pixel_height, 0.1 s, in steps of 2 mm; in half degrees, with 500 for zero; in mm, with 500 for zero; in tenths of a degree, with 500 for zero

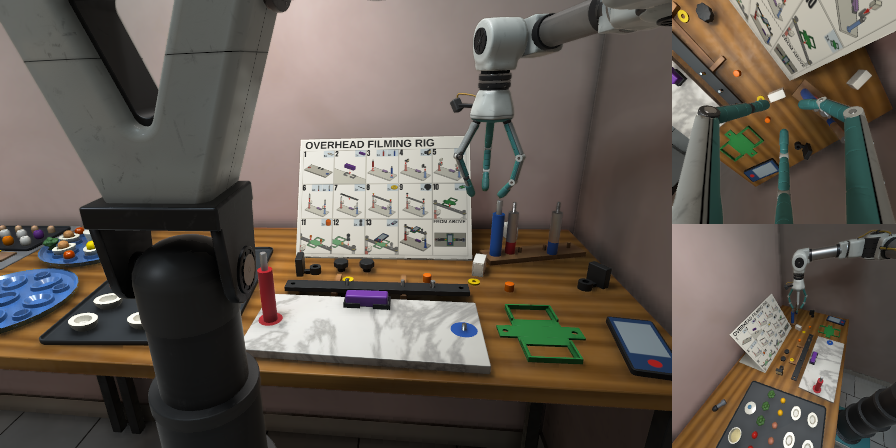R 304 270 877, 0 100 0, 97 0 23, 52, tips 0 -32 199, 28 16 200, -28 16 200. Base. Camera 1253, -2 35 93, 100 5 0

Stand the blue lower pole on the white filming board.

R497191482501483499501t500500500i500500500m500500500 B500500500
